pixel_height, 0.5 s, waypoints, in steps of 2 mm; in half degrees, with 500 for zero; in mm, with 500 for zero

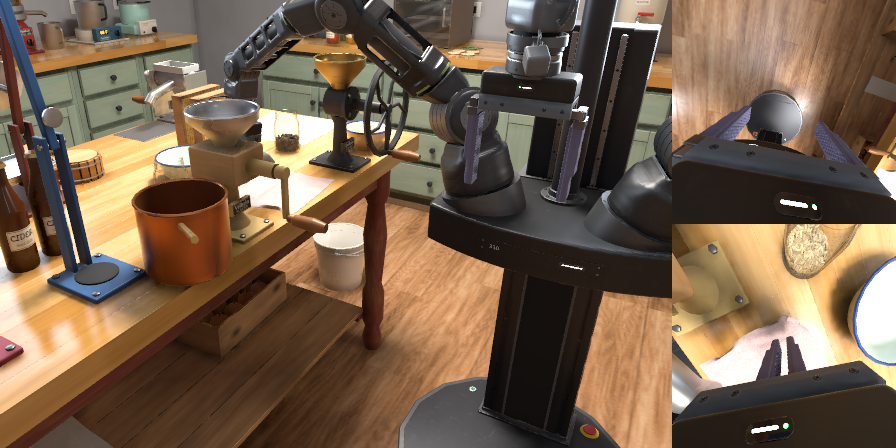R -247 505 1291, -13 99 0, -75 -10 66, 12. L 239 281 689, 0 100 0, -86 0 51, 110. Camera 1427, 0 45 89, 100 0 0

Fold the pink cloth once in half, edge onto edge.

R236179453490547496500 L514181573
